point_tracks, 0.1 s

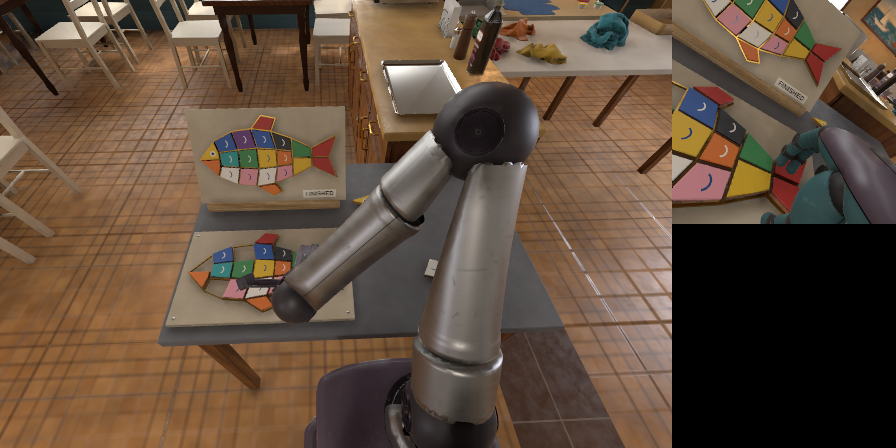R -65 117 721, 0 47 88, 13 -88 47, 50, tips 15 14 125, 24 79 126, 6 79 126, -10 41 65, -22 40 58. Base. Head -3 52. Camera 704, 0 -62 -79
0: (303.1, 252.6, 0.615)
1: (305.3, 285.8, 0.705)
2: (310.2, 258.2, 0.737)
3: (0.015, 0.014, 0.125)
4: (0.024, 0.079, 0.126)
5: (0.006, 0.079, 0.126)
6: (-0.010, 0.041, 0.065)
7: (-0.022, 0.040, 0.058)
base: (0.000, 0.000, 0.000)
head: (-0.049, 0.903)

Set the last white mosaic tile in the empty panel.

0: (333.8, 246.3, 0.623)
1: (329.8, 280.5, 0.711)
2: (343.3, 256.4, 0.741)
3: (0.015, 0.015, 0.125)
7: (-0.021, 0.040, 0.058)
head: (-0.052, 0.902)
